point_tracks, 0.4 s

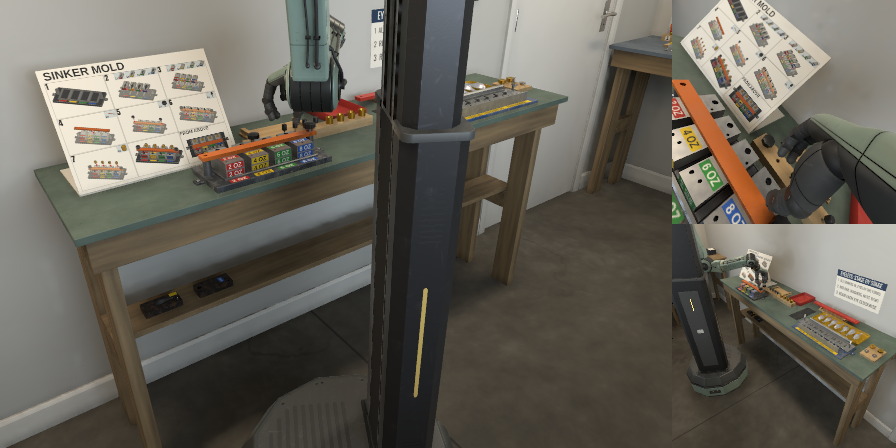R -138 -292 1443, -1 86 50, -84 -28 46, 53, tips 19 20 149, 31 93 150, 8 93 150, -13 48 80. Base. Camera 1420, -1 -87 -49
0: (282.6, 70.2, 1.383)
1: (295.0, 117.5, 1.426)
2: (273.5, 112.4, 1.460)
3: (0.019, 0.020, 0.149)
4: (0.031, 0.093, 0.150)
5: (0.008, 0.093, 0.150)
6: (-0.013, 0.048, 0.080)
base: (0.000, 0.000, 0.000)

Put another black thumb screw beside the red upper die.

0: (257.6, 77.1, 1.402)
1: (269.9, 123.8, 1.444)
2: (250.6, 117.9, 1.482)
4: (0.031, 0.092, 0.150)
5: (0.008, 0.092, 0.150)
6: (-0.013, 0.049, 0.079)
